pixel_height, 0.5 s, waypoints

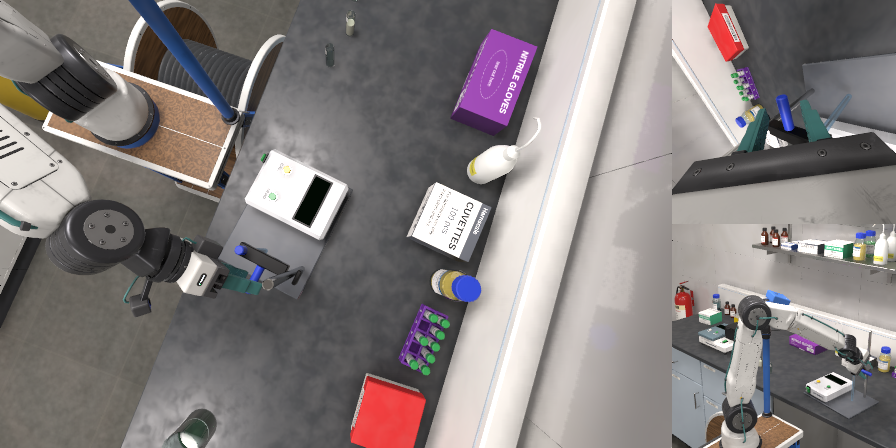R -159 514 -49, 59 75 -30, -67 66 34, 45. Camera 706, 0 99 10, 100 0 0

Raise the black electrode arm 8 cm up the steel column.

R257283173499500499460
